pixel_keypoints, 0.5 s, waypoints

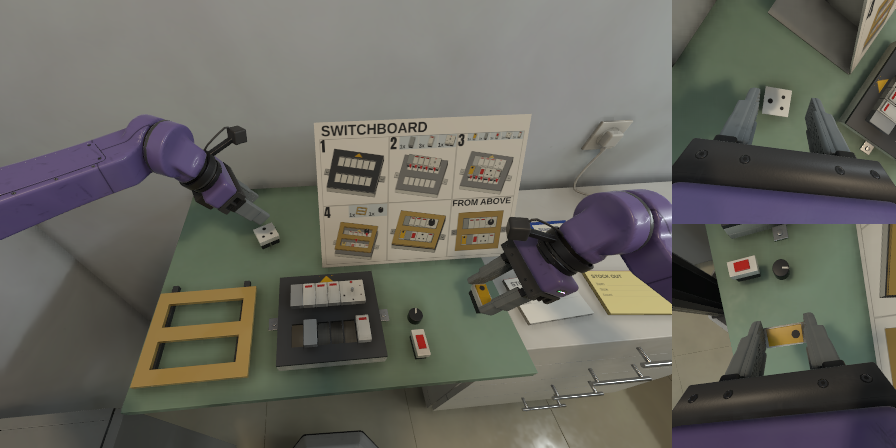R 253 119 502, -50 58 64, -5 -76 65, 44. L -165 -35 600, 44 38 82, 49 66 -57, 54. Base. Camera 553, 0 -66 -76

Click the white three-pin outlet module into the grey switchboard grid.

R713549501652625507640582494 L384447565432506552419469557 B500500500
